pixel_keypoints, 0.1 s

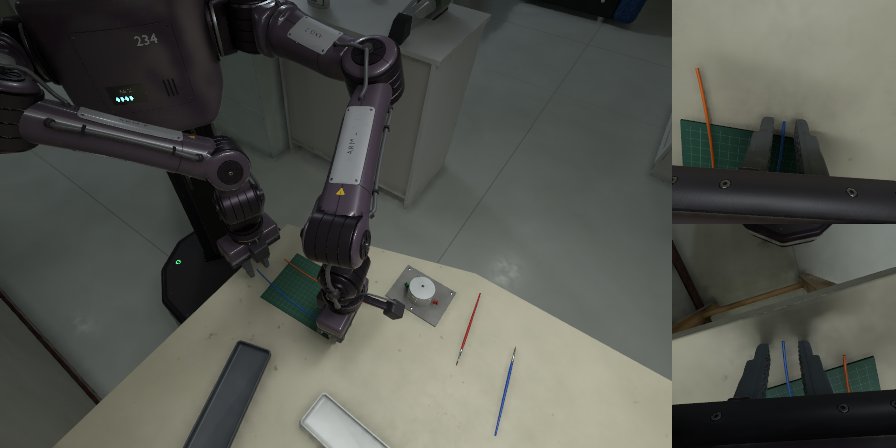R -168 90 834, 0 62 78, 75 -52 41, 27. L 13 199 747, 1 62 79, -45 70 -55, 20. Base. Camera 1510, 0 -62 -78

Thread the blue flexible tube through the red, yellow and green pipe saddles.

R411515511414573511429557508 L505613512501669511509643510 B500500500
